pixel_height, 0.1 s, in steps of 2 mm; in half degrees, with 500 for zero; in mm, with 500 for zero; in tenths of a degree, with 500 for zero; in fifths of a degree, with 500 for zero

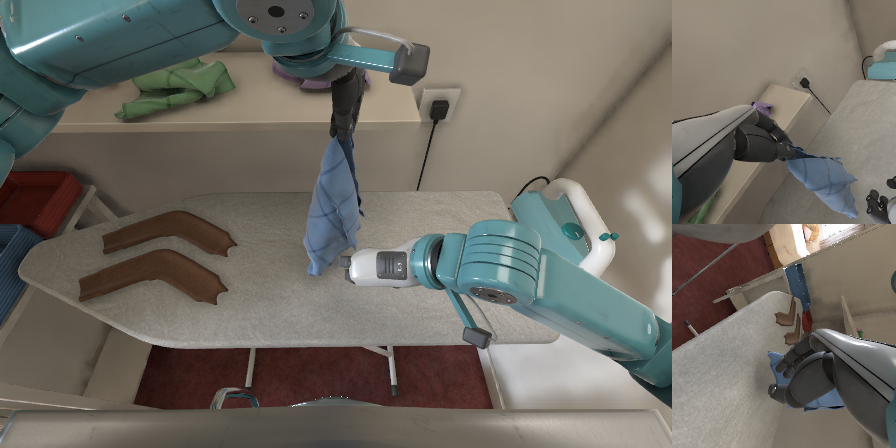R 56 440 225, 0 87 49, -100 -1 2, 20, tips 16 30 123, 21 64 125, 4 66 125. L 7 239 311, 0 100 0, -26 0 -96, 0, tips 18 -51 124, 21 -65 125, 4 -54 125. Base. Head 0 54. Camera 1456, 0 81 58, 100 0 0

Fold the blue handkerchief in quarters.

R360264505502505503504t499497501i500502501m500500501 L341132609t502473485i499517494m501510495
